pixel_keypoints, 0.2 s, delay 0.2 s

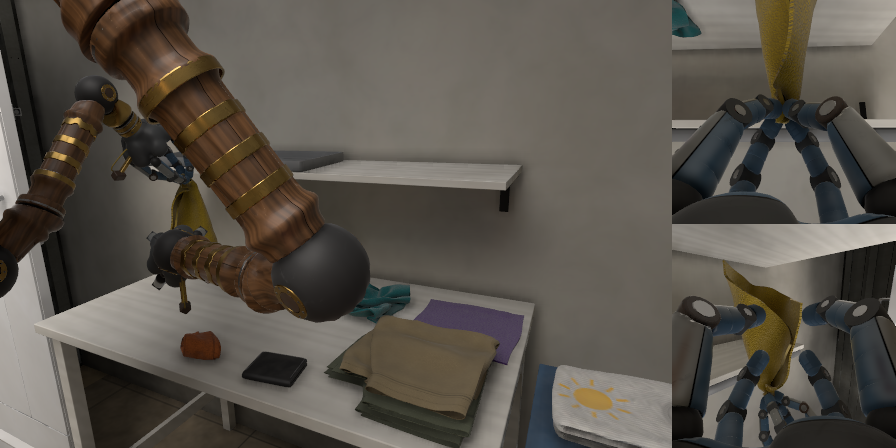R -372 83 1080, -30 12 95, -77 -62 -17, 61, tips 0 -40 179, 40 0 179, 0 40 179, -40 0 179. L -400 -126 1171, 38 52 76, -85 53 6, 5, tips 0 11 179, 12 -2 179, 1 -14 180, -16 0 178. Base. Camera 545, -3 -97 -25

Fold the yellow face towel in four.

R347544502361562502336533504t500500500i500500500m500500500r499500501 L324376495348424500353419503t500484491i475502484m499527483r521500487 B500500500
